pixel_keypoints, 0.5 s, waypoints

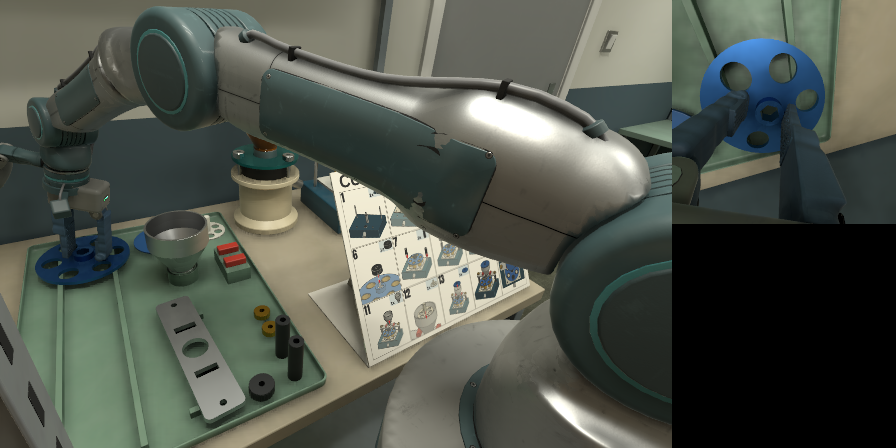R -497 47 719, -27 84 47, -96 -19 -22, 44. Base. Camera 483, 8 -86 -50

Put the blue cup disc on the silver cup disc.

R234453501244537494232534507 B500500500
